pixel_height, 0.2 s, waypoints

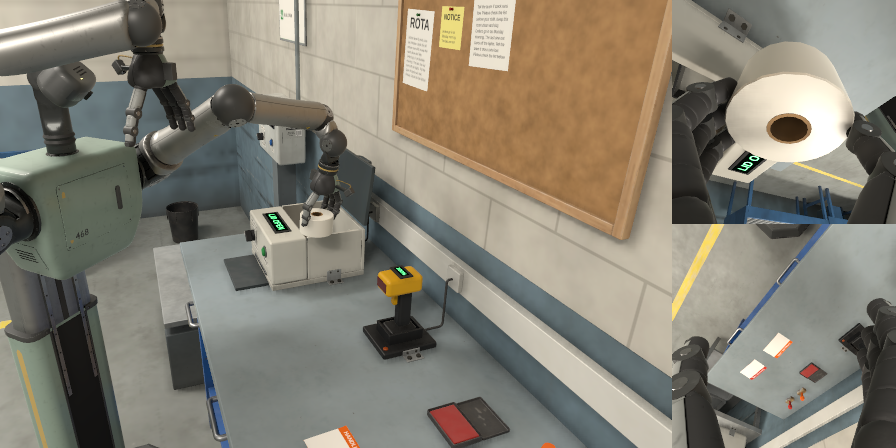R -352 240 1023, 0 100 0, 41 0 91, 126, tips 0 -75 145, 23 74 147, 0 74 147, -23 74 147. L -48 591 1434, -19 98 10, -61 -3 -79, 92, tips 0 60 145, 23 -44 147, 0 -50 146, -23 -46 147. Camera 858, 0 40 92, 100 -1 0

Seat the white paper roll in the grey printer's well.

R157129618 L318203267499528498486t500467499i500516498m500519499r500520498
